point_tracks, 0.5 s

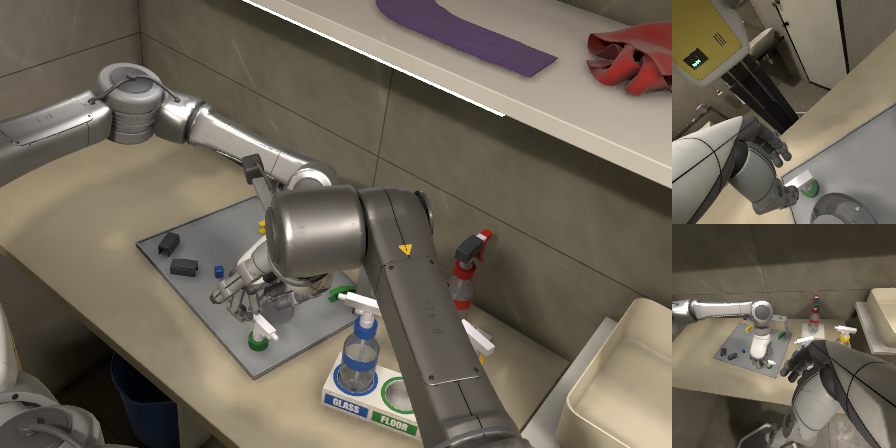R -102 72 819, -70 42 58, 62 -5 78, 71, tips 11 7 134, 25 95 135, 6 94 135, -11 96 132. L -133 133 1184, -2 72 70, 75 -45 49, 35, tips 14 -25 134, 25 -77 135, 7 -76 136, -11 -43 71. Base. Camera 976, 10 -77 -63
0: (318.2, 243.2, 0.750)
1: (218.9, 289.6, 0.783)
2: (274.9, 280.2, 0.855)
3: (0.011, 0.007, 0.134)
4: (0.025, 0.095, 0.135)
5: (0.006, 0.094, 0.135)
6: (-0.011, 0.096, 0.132)
10: (252.2, 252.5, 1.101)
11: (269.6, 293.2, 1.198)
12: (243.3, 309.6, 1.171)
13: (0.014, -0.025, 0.134)
14: (0.025, -0.077, 0.135)
15: (0.007, -0.076, 0.136)
16: (-0.011, -0.043, 0.071)
base: (0.000, 0.000, 0.000)

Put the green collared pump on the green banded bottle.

0: (318.0, 242.9, 0.750)
1: (218.7, 289.6, 0.783)
2: (274.9, 280.1, 0.855)
4: (0.025, 0.095, 0.136)
10: (253.2, 266.7, 1.122)
11: (270.7, 305.8, 1.219)
12: (245.0, 322.3, 1.192)
13: (0.015, -0.025, 0.134)
16: (-0.011, -0.043, 0.072)
